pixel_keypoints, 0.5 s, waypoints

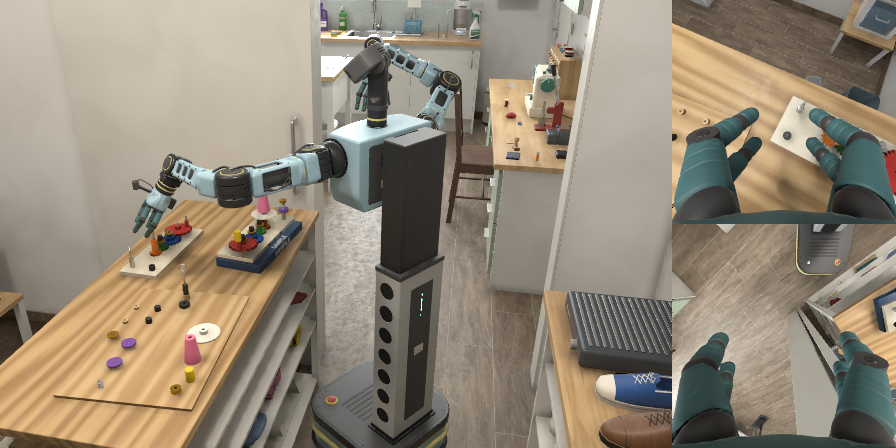R 140 -456 2287, 1 90 43, -74 30 -61, 112, tips 19 -66 131, 19 66 131, -19 66 131, -19 -66 131. L -591 7 1842, -55 80 26, -21 -43 88, 51, tips 19 34 131, 19 -34 132, -19 -33 131, -19 34 131. Base. Camera 979, -1 -90 -43

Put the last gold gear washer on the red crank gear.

R536273500547316500523325500 L307522418284564414288584408t500500500i500500500m500500500r500500500 B500500500
